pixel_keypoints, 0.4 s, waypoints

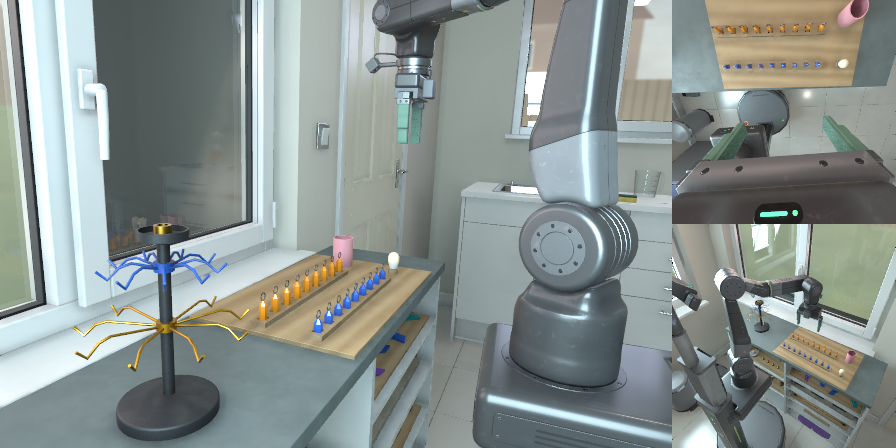R 151 -178 956, -3 98 19, 36 -17 92, 110. Base. Camera 381, 3 -98 -19

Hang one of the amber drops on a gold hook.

R541315493535408507548405473
